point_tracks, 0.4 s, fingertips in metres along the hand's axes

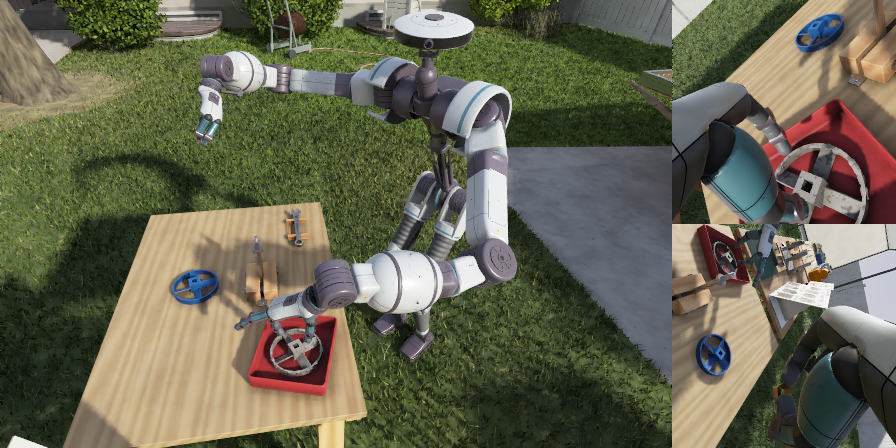R -436 -258 1266, -51 82 25, 38 48 -79, 5, tips 24 39 133, 28 72 136, 9 56 78. L -114 280 1010, -1 80 60, 98 11 -14, 102, tips 23 -17 153, 30 -89 154, 6 -189 126. Base. Camera 1786, 1 -81 -59
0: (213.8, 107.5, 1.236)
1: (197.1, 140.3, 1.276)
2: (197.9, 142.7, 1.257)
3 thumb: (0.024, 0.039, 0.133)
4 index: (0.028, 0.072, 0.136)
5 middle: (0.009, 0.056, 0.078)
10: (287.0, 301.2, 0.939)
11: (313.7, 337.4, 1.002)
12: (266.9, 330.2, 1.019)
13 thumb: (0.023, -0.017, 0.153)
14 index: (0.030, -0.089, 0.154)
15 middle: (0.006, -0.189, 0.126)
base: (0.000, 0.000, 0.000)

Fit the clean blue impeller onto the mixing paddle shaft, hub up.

0: (213.6, 107.9, 1.236)
1: (197.1, 140.8, 1.275)
2: (197.7, 142.8, 1.259)
3 thumb: (0.025, 0.048, 0.129)
4 index: (0.028, 0.063, 0.131)
10: (286.5, 296.8, 0.930)
11: (313.4, 333.5, 0.993)
12: (266.4, 326.3, 1.010)
13 thumb: (0.023, -0.016, 0.154)
